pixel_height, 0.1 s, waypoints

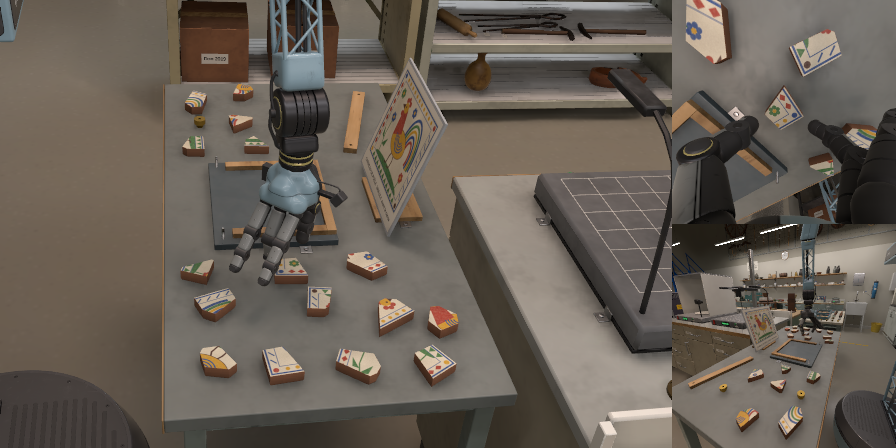R -19 940 1243, -2 100 -2, -51 -3 -86, 67, tips 0 -47 176, 30 125 157, 0 44 178, -30 125 157. Base. Camera 1013, 4 58 81, 100 -7 0

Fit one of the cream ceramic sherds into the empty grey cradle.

R288248067500550500501t500500500i500500500m500500500r500500500 B500500500
